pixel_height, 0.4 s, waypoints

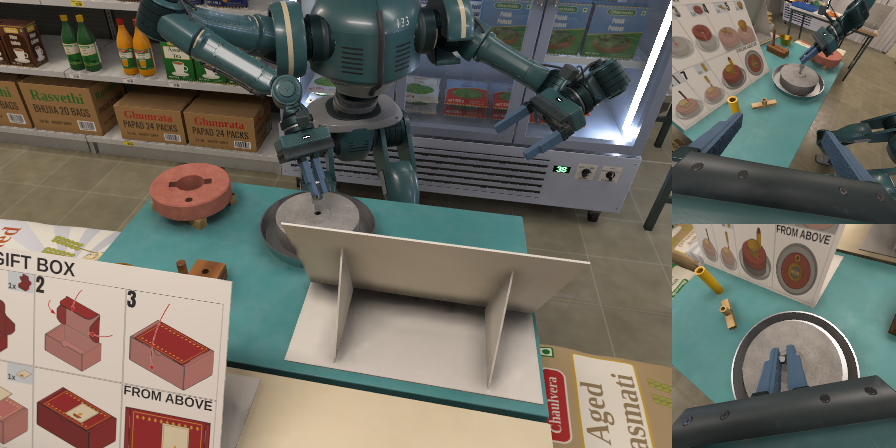R -36 602 881, 31 77 -56, -87 -1 -49, 9. L 362 508 923, -83 52 -21, -22 4 97, 110. Base. Camera 722, 0 62 79, 100 0 0

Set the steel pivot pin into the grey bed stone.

R317192110500500500491 L514138213 B500500500
